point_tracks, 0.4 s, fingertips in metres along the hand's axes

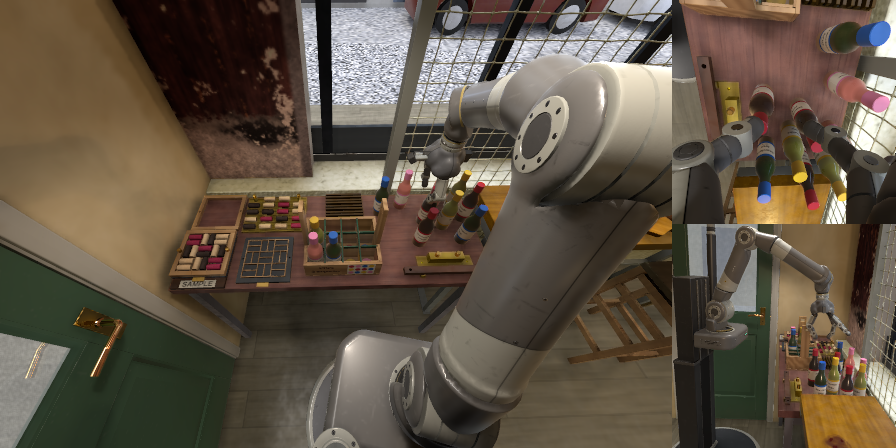R 287 -107 765, -1 52 85, -3 -85 52, 42, tips 0 -34 176, 30 124 157, 0 31 178, -30 122 160. Base. Camera 1664, 0 -60 -80
0: (441.8, 160.2, 0.662)
1: (429.5, 196.7, 0.748)
2: (425.0, 181.1, 0.781)
3 thumb: (0.000, -0.034, 0.176)
4 index: (0.030, 0.124, 0.157)
5 middle: (0.000, 0.031, 0.178)
6 ring: (-0.030, 0.122, 0.160)
base: (0.000, 0.000, 0.000)

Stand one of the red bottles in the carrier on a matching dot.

0: (453.8, 153.0, 0.717)
1: (442.1, 187.6, 0.804)
2: (434.6, 173.4, 0.835)
3 thumb: (0.000, -0.035, 0.176)
5 middle: (0.000, 0.032, 0.178)
6 ring: (-0.030, 0.125, 0.156)
